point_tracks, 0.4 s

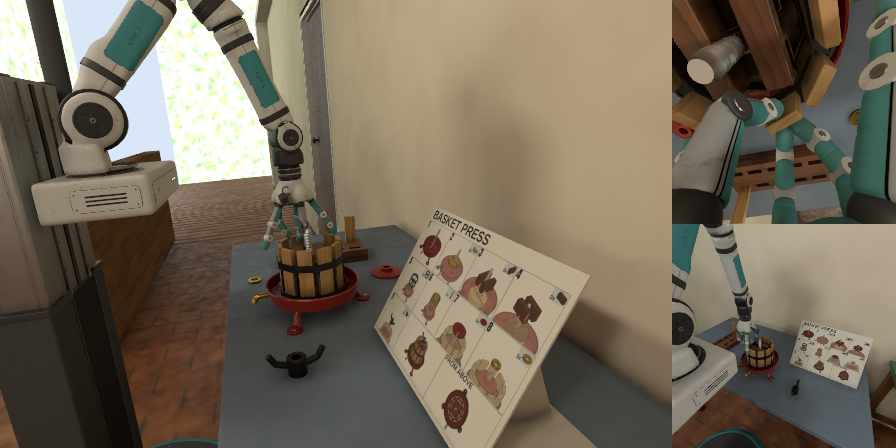R -103 30 1075, 8 96 25, -51 -18 84, 13, tips 0 -15 146, 99 -32 141, 8 12 145, -8 12 146, -93 -31 144. Base. Camera 470, -7 -96 -26
0: (290.5, 189.2, 1.045)
1: (298.3, 235.8, 1.061)
2: (292.9, 233.3, 1.089)
3: (0.000, -0.015, 0.146)
4: (0.099, -0.032, 0.141)
5: (0.008, 0.012, 0.145)
6: (-0.008, 0.012, 0.146)
7: (-0.093, -0.031, 0.144)
base: (0.000, 0.000, 0.000)

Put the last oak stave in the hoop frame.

0: (290.3, 186.7, 1.044)
1: (299.4, 234.0, 1.054)
2: (291.5, 230.4, 1.094)
3: (0.000, -0.021, 0.146)
4: (0.107, -0.035, 0.135)
5: (0.013, 0.018, 0.146)
6: (-0.013, 0.018, 0.147)
7: (-0.107, -0.035, 0.135)
